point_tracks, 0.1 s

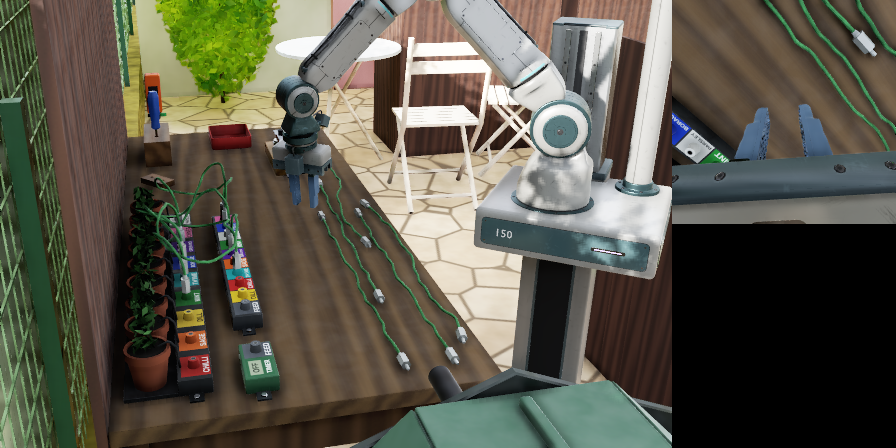R -63 -51 1618, 5 87 49, 91 17 -38, 29. Base. Camera 699, 0 -92 -39
0: (300.2, 145.3, 1.559)
1: (293.8, 196.7, 1.627)
2: (314.9, 200.4, 1.609)
base: (0.000, 0.000, 0.000)

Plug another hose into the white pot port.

0: (305.1, 148.9, 1.561)
1: (300.1, 195.8, 1.642)
2: (322.2, 198.0, 1.630)
